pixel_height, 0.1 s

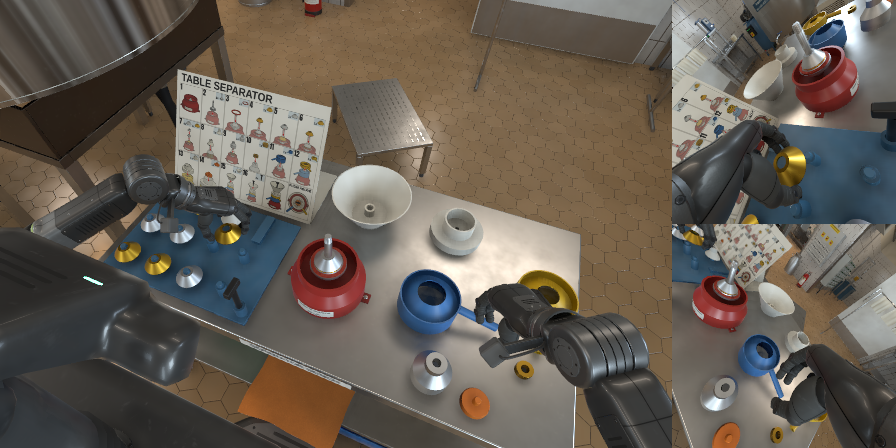R 260 615 255, 0 100 1, -13 -1 99, 26, tips 15 26 124, 24 67 125, 7 67 125, -10 41 66, -21 40 59. L -238 713 524, 0 100 0, -92 0 -38, 56, tips 15 -10 125, 24 -81 126, 6 -80 126, -10 -41 62, -22 -40 56. Base. Camera 810, 1 79 61, 100 -1 0

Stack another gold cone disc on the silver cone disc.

R490328194500500500501t500500500i501501500m500500500r500500499l500500499 L242228125500500500485t500497500i500501500m500502499r500500500l500500500 B500500500
